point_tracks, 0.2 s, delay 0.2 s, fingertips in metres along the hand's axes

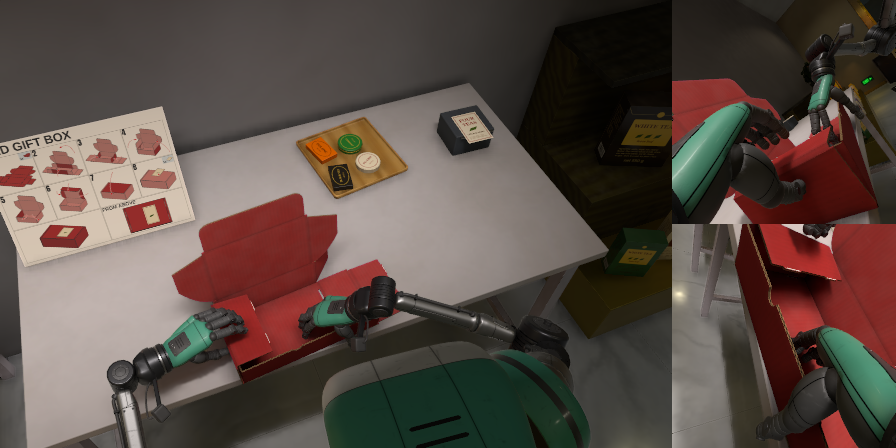R -15 255 1271, 0 65 76, -96 -22 19, 96, tips 15 -8 124, 21 101 125, 4 107 125, -13 102 122, -28 99 105. L -215 240 1187, 61 9 79, -57 75 35, 55, tips 16 -11 124, 21 -81 126, 4 -82 125, -13 -82 122, -28 -84 109. Base. Camera 1174, 1 -62 -78
0: (327.8, 309.0, 1.180)
1: (353.3, 345.0, 1.260)
2: (303.5, 331.3, 1.282)
3 thumb: (0.015, -0.008, 0.124)
4 index: (0.021, 0.101, 0.125)
5 middle: (0.004, 0.107, 0.125)
6 ring: (-0.013, 0.102, 0.122)
7 little: (-0.028, 0.099, 0.105)
10: (184.1, 343.2, 1.092)
11: (222.2, 351.1, 1.200)
12: (240.5, 326.5, 1.174)
13 thumb: (0.016, -0.011, 0.124)
14 index: (0.021, -0.081, 0.126)
15 middle: (0.004, -0.082, 0.125)
16 ring: (-0.013, -0.082, 0.122)
17 little: (-0.028, -0.084, 0.109)
base: (0.000, 0.000, 0.000)

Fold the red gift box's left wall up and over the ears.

0: (325.4, 311.1, 1.196)
1: (353.9, 347.4, 1.270)
2: (304.6, 335.9, 1.297)
3 thumb: (0.015, -0.007, 0.125)
4 index: (0.021, 0.100, 0.126)
5 middle: (0.005, 0.105, 0.127)
6 ring: (-0.012, 0.102, 0.122)
7 little: (-0.028, 0.101, 0.105)
10: (173.0, 345.7, 1.086)
11: (210.8, 354.0, 1.194)
12: (229.0, 329.3, 1.172)
13 thumb: (0.017, -0.013, 0.125)
